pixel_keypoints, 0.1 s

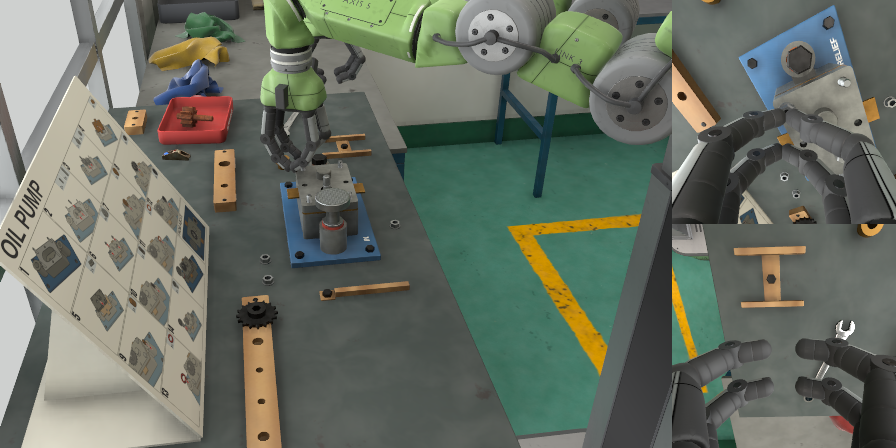R -11 -272 1339, 1 84 54, -99 9 -11, 18, tips 18 -17 131, 18 17 130, -18 17 130, -18 -17 130. L -62 -102 1098, 1 84 54, 94 17 -29, 0, tips 19 8 145, 18 -6 145, -18 -6 146, -18 4 145. Base. Camera 606, -2 -84 -54

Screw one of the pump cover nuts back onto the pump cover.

R492192500504285500482287500t500500500i500499500m500500500r500500500 L456297503t500486493i500519489m500522488r500478487 B500500500
